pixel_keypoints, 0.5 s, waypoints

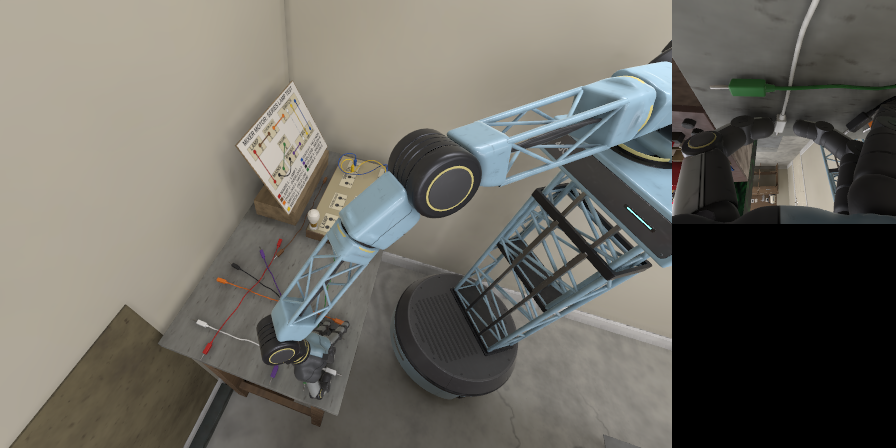R -17 408 851, 39 58 71, 19 -81 56, 22, tips 0 -24 158, 30 122 159, 0 22 160, -30 123 158. Base. Camera 1732, 6 -61 -79

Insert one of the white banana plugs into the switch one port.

R474699506492728505494703505t500499500i500505495m500501500r500502498
